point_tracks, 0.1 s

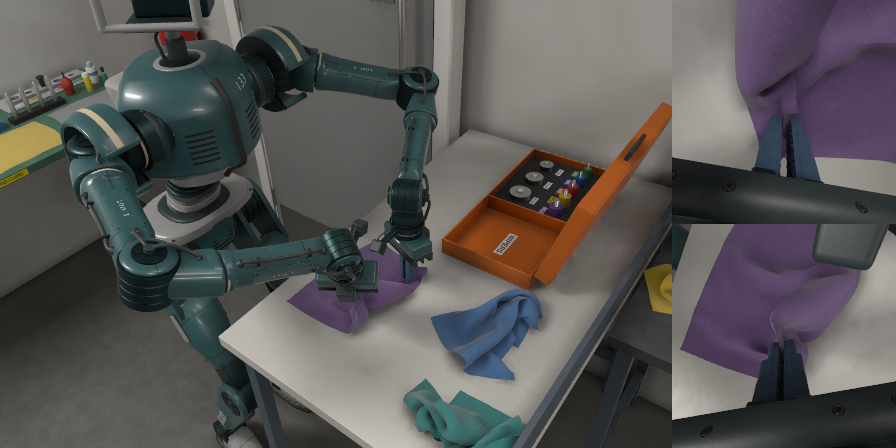R 36 137 1130, 15 44 88, 98 2 -17, 3. L 156 108 1236, 10 78 62, -48 -52 71, 7. Base. Camera 879, -9 -78 -62
0: (345.2, 269.9, 1.024)
1: (347.4, 292.2, 1.132)
2: (358.8, 292.7, 1.128)
10: (406.5, 230.6, 1.161)
11: (403.9, 269.8, 1.245)
12: (411.1, 277.1, 1.226)
base: (0.000, 0.000, 0.000)

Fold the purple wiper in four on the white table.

0: (345.3, 270.0, 1.024)
1: (347.0, 292.2, 1.132)
2: (359.5, 292.8, 1.128)
10: (407.1, 231.5, 1.162)
11: (404.7, 271.1, 1.245)
12: (410.5, 277.1, 1.229)
